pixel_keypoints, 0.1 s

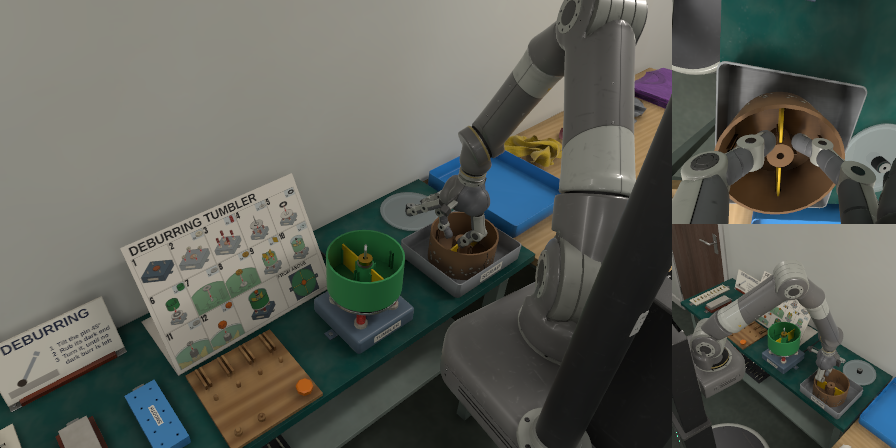R 297 28 1383, -5 74 68, -70 -51 50, 18, tips 0 -22 176, 30 125 157, 0 19 178, -30 124 157. Base. Camera 1812, -1 -77 -64

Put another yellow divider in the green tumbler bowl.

R626473512624534510610519512t500500500i500499500m500500500r500500501 B500500500
